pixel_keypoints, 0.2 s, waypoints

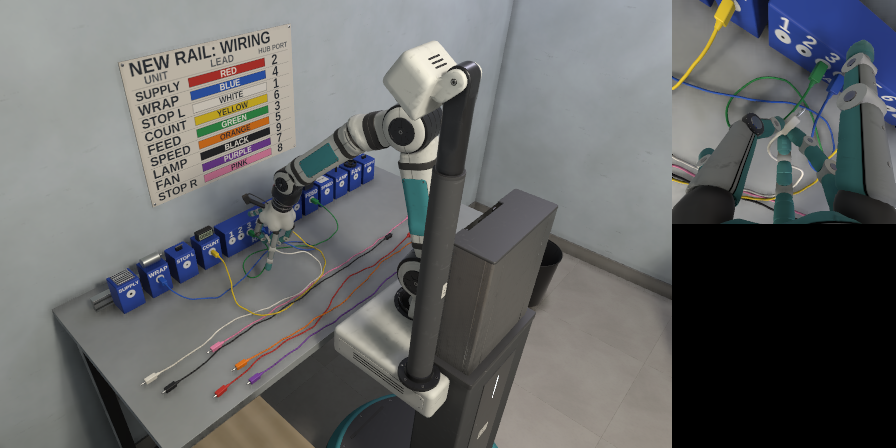R -195 45 1482, -31 65 70, 89 -6 45, 8, tips 0 -12 147, 100 -33 140, 7 10 147, -7 10 146, -100 -32 140. Base. Camera 969, 1 -82 -57

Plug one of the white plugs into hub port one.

R429490495415529496421528494t500510495i500500500m494493495r505493495l500500501 B500500500
